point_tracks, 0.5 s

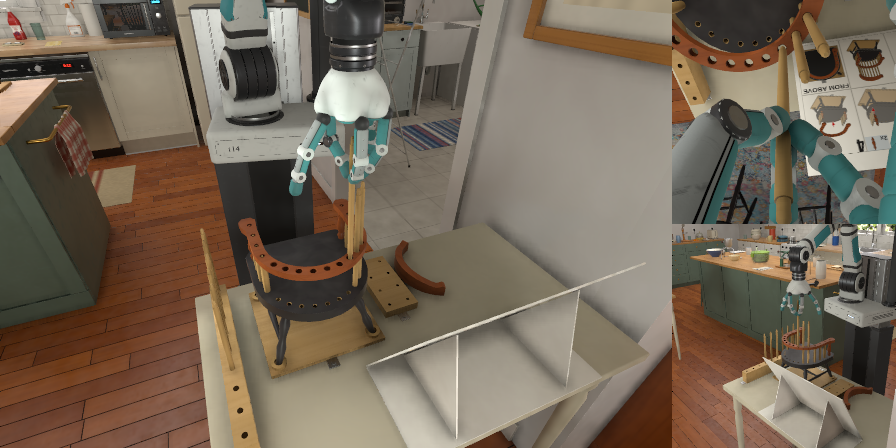R 24 -80 555, 2 83 56, 75 36 -55, 3, tips 0 -7 145, 89 -29 145, 5 8 146, -7 9 146, -89 -29 145. Base. Camera 662, 0 -82 -58
0: (351.9, 88.9, 0.487)
1: (345.2, 168.4, 0.561)
2: (357.1, 172.7, 0.548)
3: (0.000, -0.007, 0.145)
4: (0.089, -0.029, 0.145)
5: (0.005, 0.008, 0.146)
6: (-0.007, 0.009, 0.146)
7: (-0.089, -0.029, 0.145)
base: (0.000, 0.000, 0.000)

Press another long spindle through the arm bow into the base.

0: (351.1, 110.6, 0.505)
1: (341.8, 183.7, 0.582)
2: (359.4, 190.7, 0.563)
3: (-0.001, 0.017, 0.127)
5: (-0.011, -0.011, 0.128)
6: (0.011, -0.011, 0.127)
